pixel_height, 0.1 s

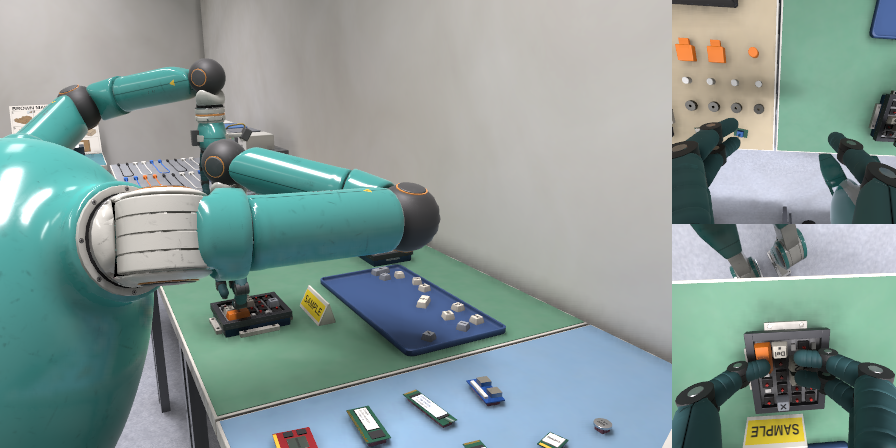R -180 372 906, -2 100 4, -41 -4 91, 23, tips 0 -23 135, 12 18 131, -12 18 131. L -255 246 1189, 1 100 0, 40 0 -92, 97, tips 0 58 145, 12 -57 146, -12 -57 147. Base. Camera 417, -1 26 97, 100 3 0

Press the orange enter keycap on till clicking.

R232292058495500497499t500501498i500500500m500500499 L216192171500500500501t500501501i500500500m500499500 B500500500
